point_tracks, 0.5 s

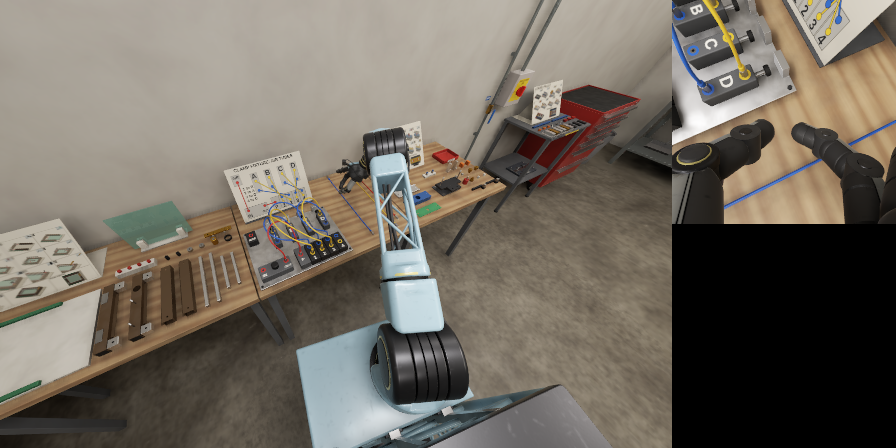R 32 -195 1239, -58 54 61, 0 -75 67, 16, tips 0 -22 175, 30 119 162, 0 18 177, -30 123 158. Base. Head -17 49. Camera 1835, 0 -66 -75
0: (355.0, 172.0, 1.166)
1: (341.0, 189.2, 1.227)
2: (340.9, 184.9, 1.251)
3: (0.000, -0.022, 0.175)
4: (0.030, 0.119, 0.162)
5: (0.000, 0.018, 0.177)
6: (-0.030, 0.123, 0.158)
base: (0.000, 0.000, 0.000)
head: (-0.301, 0.850)

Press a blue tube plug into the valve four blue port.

0: (363.9, 169.3, 1.145)
1: (354.1, 186.0, 1.236)
2: (356.8, 182.9, 1.253)
3: (0.000, -0.019, 0.176)
4: (0.030, 0.125, 0.157)
5: (0.000, 0.017, 0.178)
6: (-0.030, 0.125, 0.157)
head: (-0.298, 0.850)
